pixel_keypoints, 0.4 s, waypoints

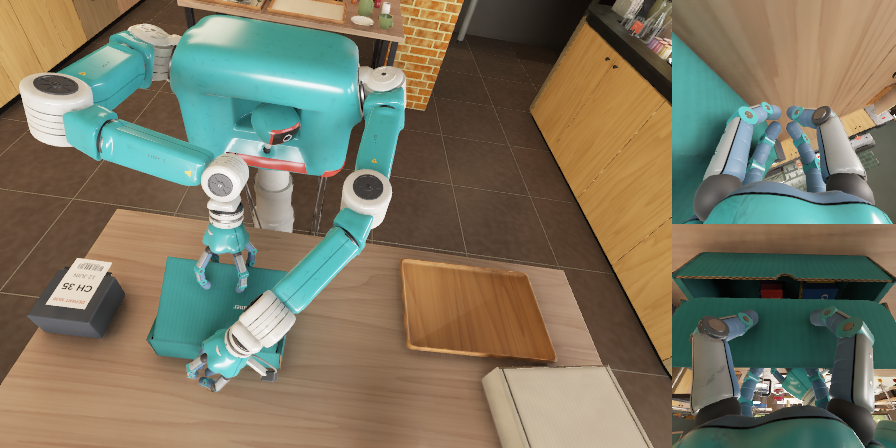R -220 104 725, -14 86 48, 70 43 -57, 75, tips 0 -44 123, 45 0 123, 0 44 123, -43 0 123. L -253 281 681, -66 60 45, 38 79 -49, 13, tips 0 13 123, 13 0 123, 0 -13 123, -13 0 123. Base. Camera 1636, 13 -65 -75

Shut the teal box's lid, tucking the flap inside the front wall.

R391510509381568507402600519t500501500i497500500m500498500r502500500 L401677500369735498365704502t500500500i500500500m500500500r500500500 B500500500
